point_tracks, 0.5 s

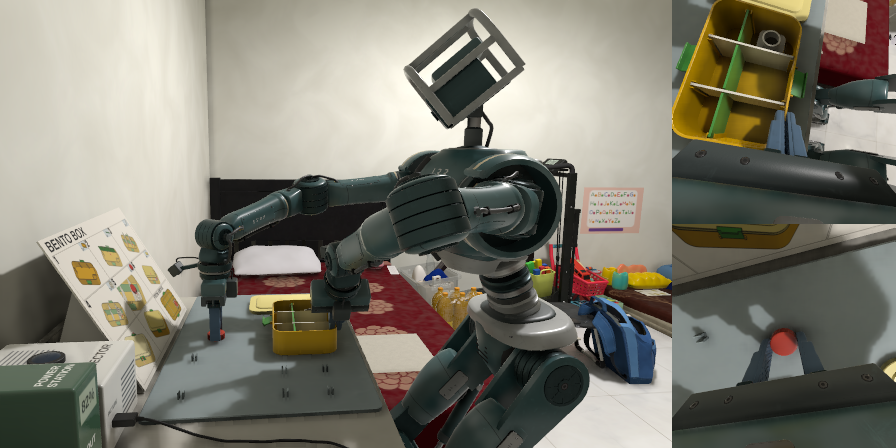R -255 228 1055, -2 99 17, -14 -17 98, 35. L -1 205 1019, -9 70 71, 99 0 13, 2. Base. Camera 422, 1 -99 -16
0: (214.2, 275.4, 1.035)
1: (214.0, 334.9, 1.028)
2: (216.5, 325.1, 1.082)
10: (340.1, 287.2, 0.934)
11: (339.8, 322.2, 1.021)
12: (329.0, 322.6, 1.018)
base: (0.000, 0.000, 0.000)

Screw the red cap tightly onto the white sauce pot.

0: (229.6, 242.8, 1.039)
1: (230.9, 299.3, 1.048)
2: (230.2, 296.4, 1.067)
10: (340.2, 287.4, 0.934)
11: (339.3, 322.5, 1.021)
12: (329.6, 322.8, 1.018)
